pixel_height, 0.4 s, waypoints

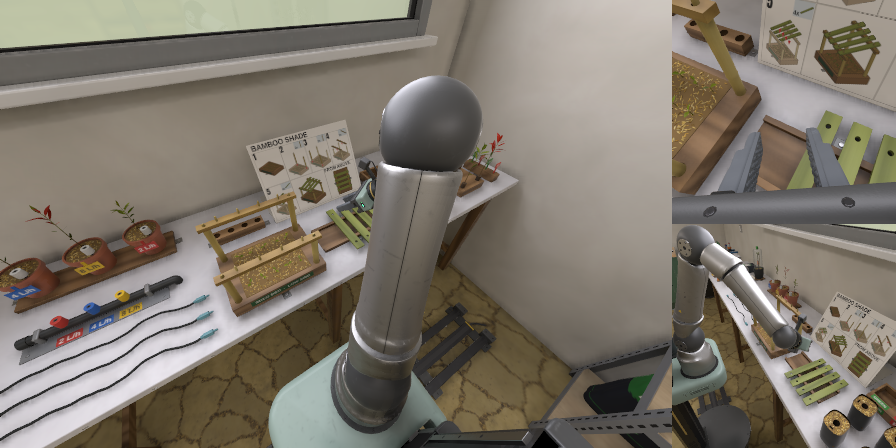R 26 499 561, -68 66 32, 44 2 90, 39. Base. Camera 661, 0 73 69, 100 0 0

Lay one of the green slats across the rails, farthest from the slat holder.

R363202101500540497500 B500500500
